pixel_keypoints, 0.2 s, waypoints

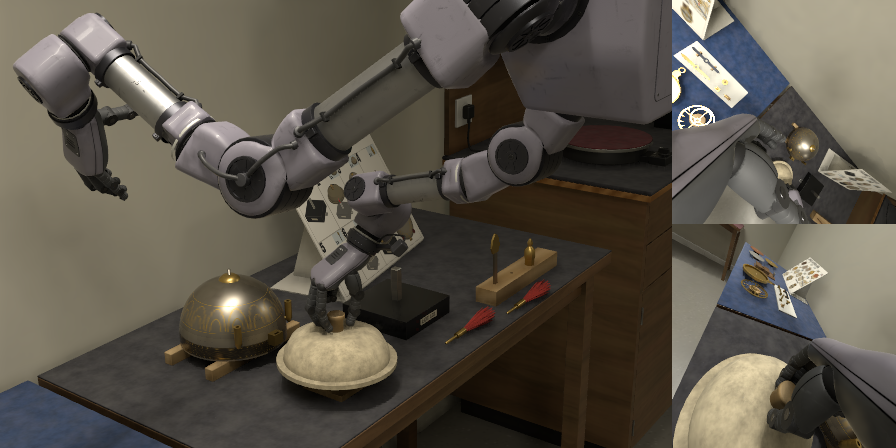R 2 174 1776, 3 94 34, -93 15 -33, 28, tips 15 22 125, 22 65 126, 5 66 125, -11 40 66, -27 37 60. L -312 -117 1469, 56 -2 83, 46 -83 -33, 96, tips 15 12 123, 26 -105 124, 5 -106 125, -16 -106 122, -40 -102 103. Base. Camera 1674, -3 -94 -34

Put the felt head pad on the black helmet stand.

R498551500510641499490646501t500506500i499495500m500495500r500500500l500500500 L225374500t500500500i500500500m500500500l500500500
